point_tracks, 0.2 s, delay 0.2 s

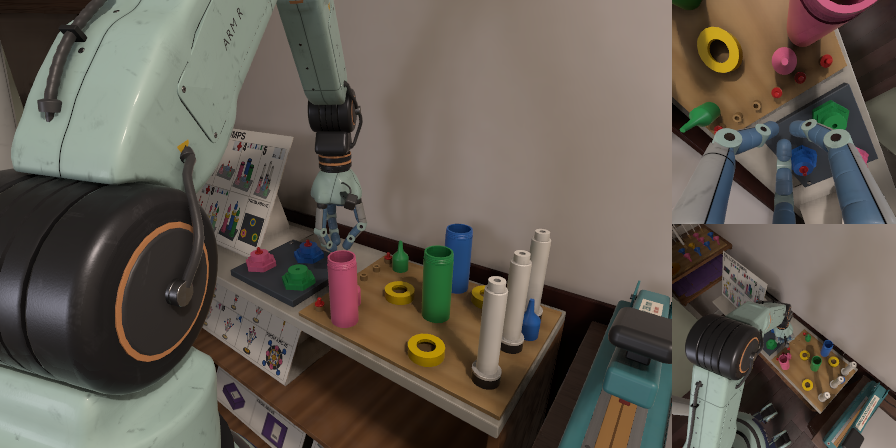R 5 35 799, 4 92 40, -97 -6 24, 15, tips 0 -15 147, 14 8 147, -13 8 147. Base. Camera 448, -5 -92 -40
0: (335.0, 182.6, 0.751)
1: (346.1, 241.7, 0.795)
2: (328.9, 240.4, 0.803)
3: (0.000, -0.015, 0.147)
4: (0.014, 0.008, 0.147)
5: (-0.013, 0.008, 0.147)
base: (0.000, 0.000, 0.000)

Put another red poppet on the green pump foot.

0: (345.3, 197.4, 0.735)
1: (356.8, 256.6, 0.779)
2: (339.0, 256.0, 0.785)
